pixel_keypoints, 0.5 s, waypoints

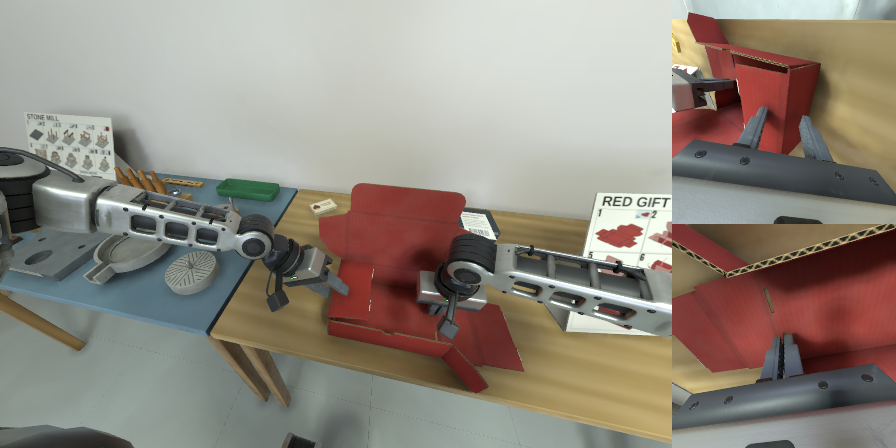R 219 189 497, 7 65 75, -98 -11 19, 4. L -6 143 485, 63 59 51, -74 26 61, 46. Base. Camera 1260, 0 -76 -64

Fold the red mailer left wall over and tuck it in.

R612591504601628502592626500 L492575487487607526517614574 B500500500
